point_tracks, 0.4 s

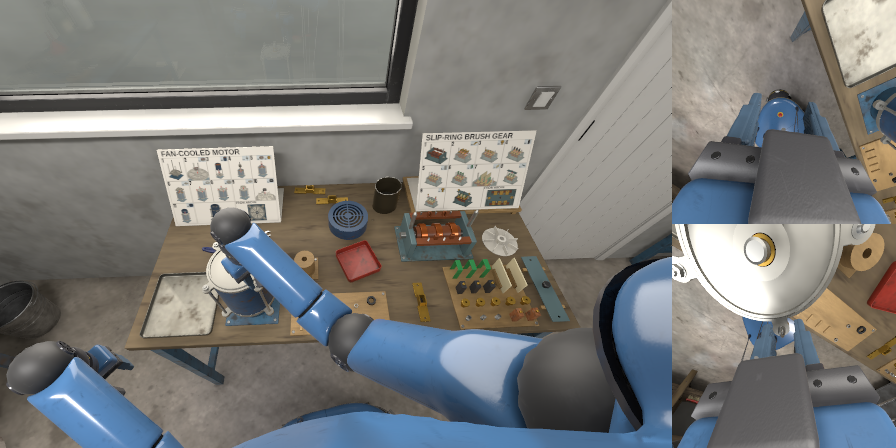R -205 140 754, 0 60 80, 68 -59 45, 27. L -498 342 656, -14 52 84, 58 -64 49, 58. Base. Head -13 53. Camera 953, 0 -60 -80
0: (243.2, 253.1, 0.658)
1: (247.2, 283.9, 0.744)
2: (262.0, 271.5, 0.765)
10: (79.5, 371.8, 0.555)
11: (127.5, 361.5, 0.675)
12: (94.0, 393.0, 0.637)
base: (0.000, 0.000, 0.000)
head: (-0.220, 0.921)

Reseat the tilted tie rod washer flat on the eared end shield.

0: (243.9, 254.4, 0.661)
1: (247.8, 284.8, 0.747)
2: (262.5, 272.5, 0.768)
10: (79.4, 371.9, 0.554)
11: (127.4, 361.6, 0.675)
12: (94.0, 393.1, 0.636)
head: (-0.218, 0.920)
